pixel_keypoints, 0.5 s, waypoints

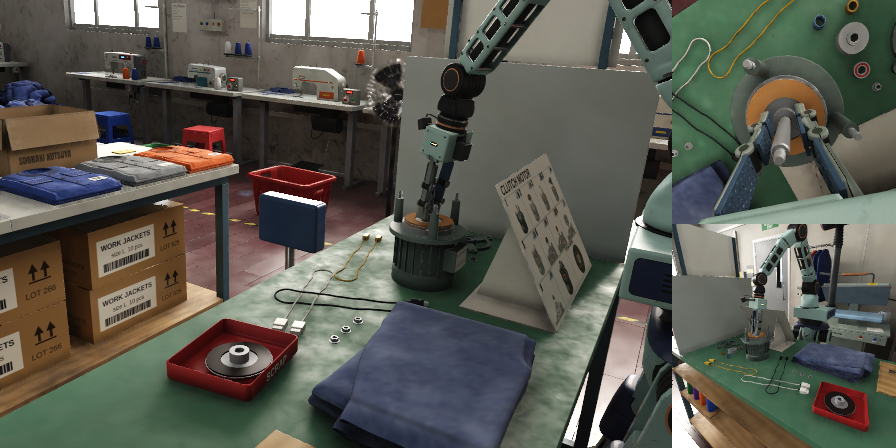R 204 -35 1290, -18 89 41, 69 -19 70, 30. Base. Camera 520, 5 -95 -31

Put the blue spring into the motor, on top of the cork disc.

R605398500583479496600471504 B500500500
